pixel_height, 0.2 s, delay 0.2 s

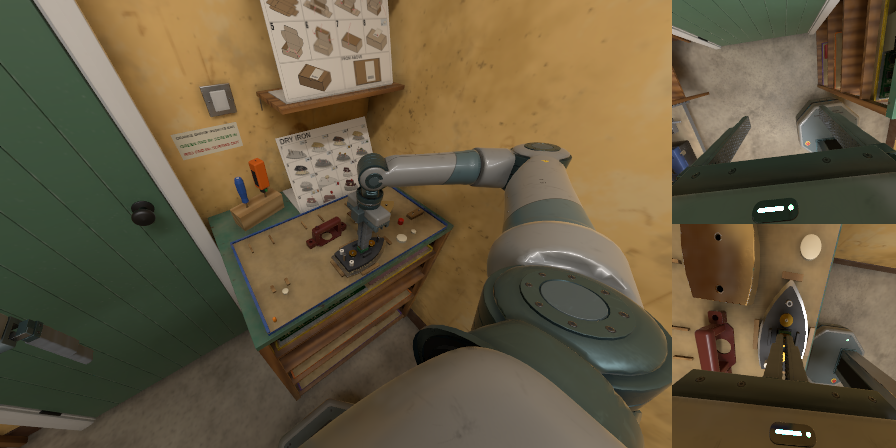R 87 543 464, 0 100 0, 55 0 -83, 5. L -533 477 89, 0 100 0, 83 0 56, 128. Base. Head -34 44. Camera 619, 0 70 71, 100 0 0

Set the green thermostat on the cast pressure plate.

R362244071500500500501 L034379142500500500500 B500500500
